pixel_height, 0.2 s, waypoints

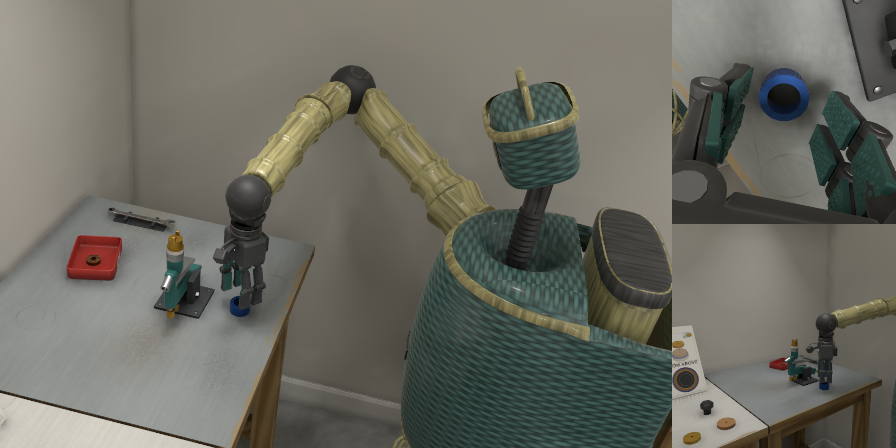R -74 977 1233, 0 100 1, -62 0 79, 58. Camera 1033, 7 54 84, 99 -13 0

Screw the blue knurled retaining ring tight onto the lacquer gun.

R240291051500500500500
